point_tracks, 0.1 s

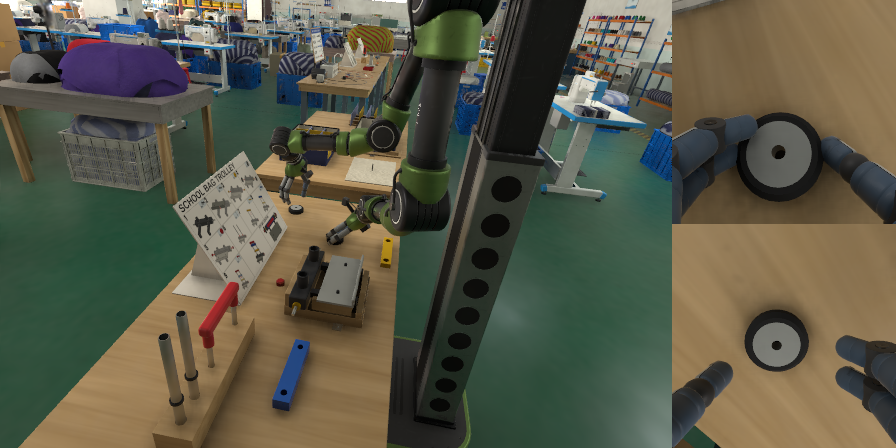R -152 -102 1435, -8 88 47, -65 31 -69, 69, tips 0 -44 146, 12 43 147, -12 43 146. L -1 40 1295, -66 47 59, 53 -27 81, 46, tips 0 32 145, 12 -26 145, -12 -36 147. Base. Camera 685, 7 -87 -49
0: (295.3, 165.2, 1.378)
1: (302.7, 192.6, 1.466)
2: (285.4, 198.8, 1.404)
3: (0.000, -0.044, 0.146)
4: (0.012, 0.043, 0.147)
5: (-0.012, 0.043, 0.146)
10: (359.2, 217.7, 1.225)
11: (339.6, 232.0, 1.322)
12: (329.3, 237.8, 1.269)
13: (0.000, 0.032, 0.145)
14: (0.012, -0.026, 0.145)
15: (-0.012, -0.036, 0.147)
base: (0.000, 0.000, 0.000)

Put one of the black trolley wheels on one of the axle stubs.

0: (295.3, 165.2, 1.378)
1: (302.8, 192.5, 1.466)
2: (285.4, 198.9, 1.404)
4: (0.012, 0.042, 0.147)
10: (359.6, 214.9, 1.220)
11: (338.7, 230.1, 1.311)
12: (330.8, 234.5, 1.270)
13: (0.000, 0.024, 0.143)
14: (0.012, -0.024, 0.146)
15: (-0.012, -0.024, 0.145)
